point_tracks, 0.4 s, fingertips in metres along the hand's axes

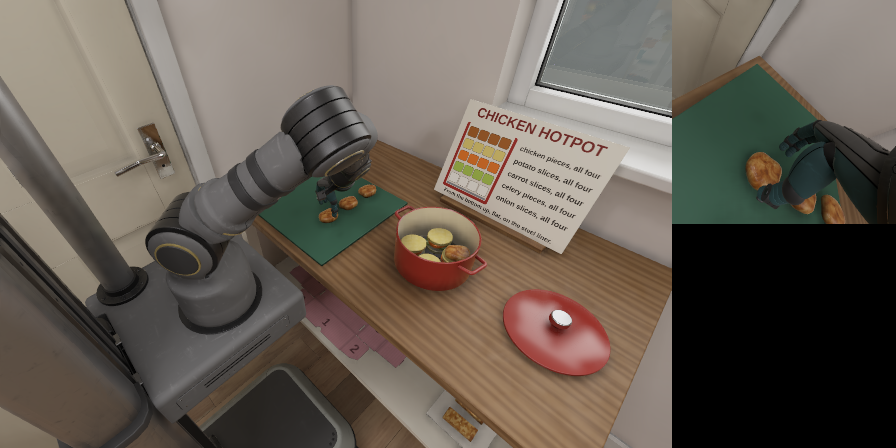R -21 -46 914, 4 74 67, -50 -56 66, 52, tips 13 7 105, 18 72 106, 4 72 106. Base. Camera 625, -4 -74 -67
0: (324.4, 167.3, 0.834)
1: (334.0, 212.9, 0.891)
2: (320.9, 198.6, 0.938)
3 thumb: (0.013, 0.007, 0.105)
4 index: (0.018, 0.072, 0.106)
5 middle: (0.004, 0.072, 0.106)
base: (0.000, 0.000, 0.000)

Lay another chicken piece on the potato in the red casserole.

0: (325.3, 176.5, 0.852)
1: (335.3, 220.6, 0.909)
2: (321.2, 206.2, 0.956)
3 thumb: (0.013, 0.006, 0.105)
4 index: (0.017, 0.072, 0.106)
5 middle: (0.004, 0.073, 0.106)
